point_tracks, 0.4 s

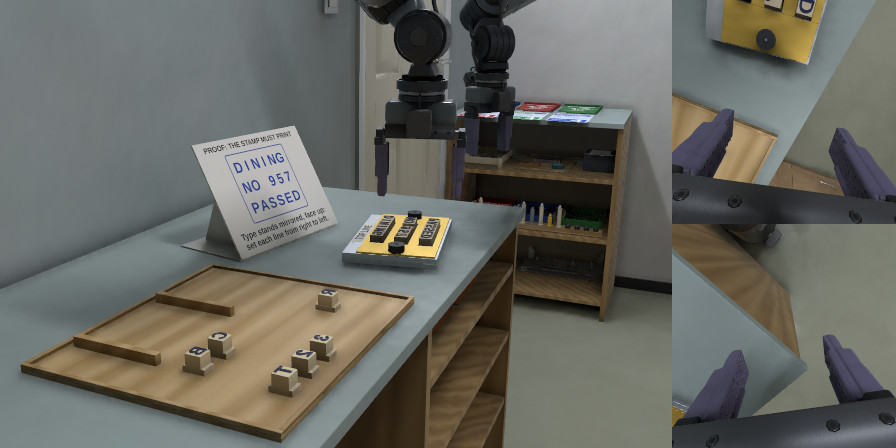R 315 -161 1515, 0 96 28, 87 -14 47, 74. L 118 -52 1035, 0 96 28, 98 5 -18, 94. Base. Camera 382, -1 -96 -28
0: (489.9, 86.9, 1.482)
1: (468.7, 147.4, 1.493)
2: (503.9, 143.4, 1.537)
10: (420.6, 101.4, 1.002)
11: (458.9, 188.1, 1.025)
12: (378.3, 185.0, 1.045)
base: (0.000, 0.000, 0.000)

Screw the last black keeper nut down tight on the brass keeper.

done
